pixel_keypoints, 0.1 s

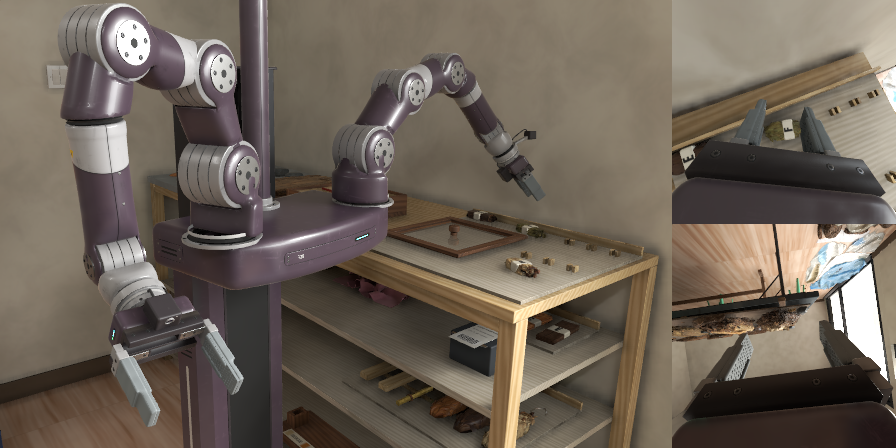R -161 191 670, 58 65 -50, 73 -14 66, 94. L 543 -86 1632, 63 73 27, 12 25 -96, 49. Base. Camera 1277, 1 -97 -25

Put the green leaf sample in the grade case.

R313636500310778500400728500 L674406491704457498688448501 B500500500
